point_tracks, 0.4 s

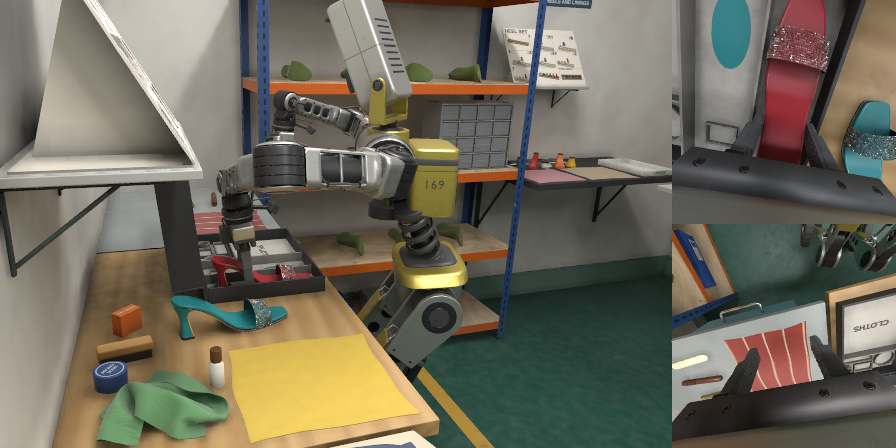R -174 -168 1695, -12 96 26, 30 29 -91, 70. L -206 106 1254, 7 94 33, 32 29 -90, 54. Base. Camera 531, 2 -95 -30
0: (282.4, 129.7, 1.664)
1: (275.9, 165.8, 1.736)
2: (281.9, 171.5, 1.654)
10: (238.0, 219.8, 1.214)
11: (247.8, 275.4, 1.220)
12: (242.3, 263.4, 1.287)
base: (0.000, 0.000, 0.000)

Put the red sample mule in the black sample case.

0: (282.5, 129.7, 1.664)
1: (276.0, 165.8, 1.736)
2: (282.0, 171.5, 1.654)
10: (237.9, 219.8, 1.214)
11: (248.2, 276.4, 1.215)
12: (241.9, 262.5, 1.293)
